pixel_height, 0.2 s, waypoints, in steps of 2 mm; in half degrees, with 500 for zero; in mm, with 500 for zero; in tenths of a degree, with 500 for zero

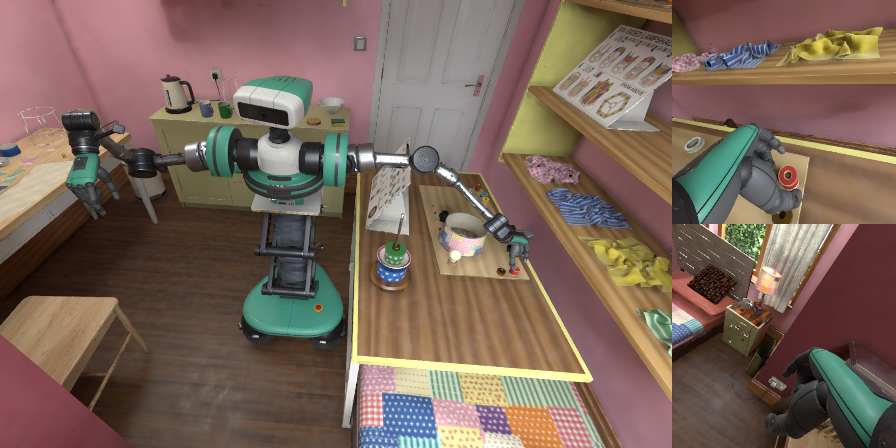R -617 548 721, 17 99 -1, 3 -1 -100, 39, tips 15 10 125, 15 83 126, 6 44 74, -10 40 66, -21 39 59. L 718 859 824, 23 91 -35, -84 1 -54, 37, tips 15 -11 125, 15 -83 126, 6 -43 74, -10 -41 66, -21 -39 60. Base. Camera 1705, 2 64 77, 100 -3 0

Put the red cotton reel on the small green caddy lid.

R108202578500500500501t500500500i500501500m500500500r500500500l501500500 L515266411500500499497t500496500i500503500m500500499r500500499l500500500 B500500500
